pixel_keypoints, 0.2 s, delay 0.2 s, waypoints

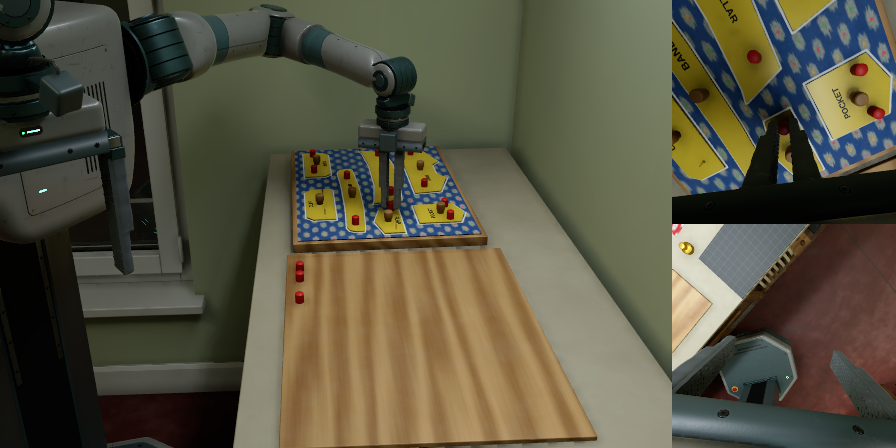R -265 53 716, 2 91 42, -79 27 -55, 128. L 113 -47 1580, 1 91 42, 96 11 -27, 14. Base. Camera 677, -2 -91 -42

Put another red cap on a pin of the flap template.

R195403500292549501140621499 L555385501564469501545466502 B500500500
